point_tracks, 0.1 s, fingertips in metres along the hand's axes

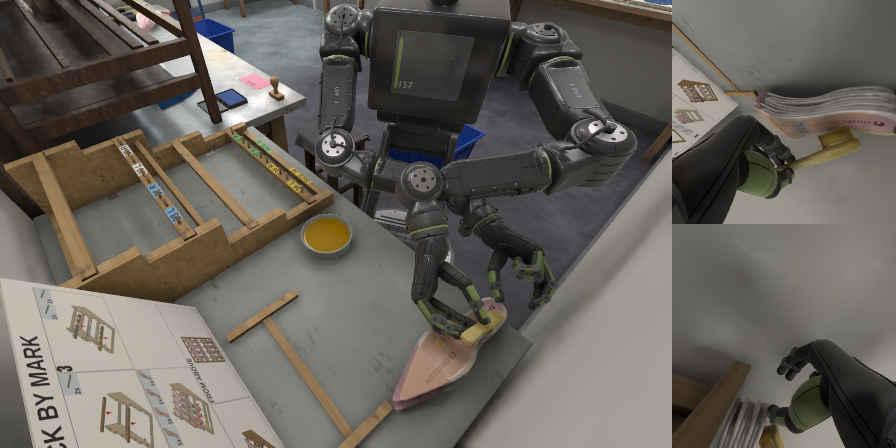R 326 134 593, -23 88 -42, 96 13 -26, 41, tips 14 19 125, 23 74 125, 6 75 125, -10 40 66, -21 39 60. L 207 144 488, 67 63 -40, 59 -78 -23, 4, tips 12 -37 123, 21 -54 127, 4 -58 125, -13 -60 121, -28 -65 110. Base. Camera 1387, -1 -67 -75
0: (516.6, 237.5, 0.643)
1: (497.9, 294.3, 0.601)
2: (535.2, 300.7, 0.585)
3 thumb: (0.014, 0.019, 0.125)
4 index: (0.023, 0.074, 0.125)
5 middle: (0.006, 0.075, 0.125)
6 ring: (-0.010, 0.040, 0.066)
7 little: (-0.021, 0.039, 0.060)
10: (413.2, 265.7, 0.536)
11: (480.9, 315.0, 0.485)
12: (469.8, 326.5, 0.491)
13 thumb: (0.012, -0.037, 0.123)
14 index: (0.021, -0.054, 0.127)
15 middle: (0.004, -0.058, 0.125)
16 ring: (-0.013, -0.060, 0.121)
17 little: (-0.028, -0.065, 0.110)
base: (0.000, 0.000, 0.000)

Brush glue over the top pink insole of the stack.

0: (515.1, 238.3, 0.644)
1: (496.3, 295.1, 0.603)
2: (533.4, 301.5, 0.586)
3 thumb: (0.021, 0.019, 0.125)
4 index: (0.023, 0.075, 0.125)
10: (396.8, 275.1, 0.520)
11: (464.2, 327.8, 0.470)
12: (454.9, 337.4, 0.475)
13 thumb: (0.015, -0.049, 0.119)
14 index: (0.020, -0.048, 0.124)
16 ring: (-0.012, -0.056, 0.121)
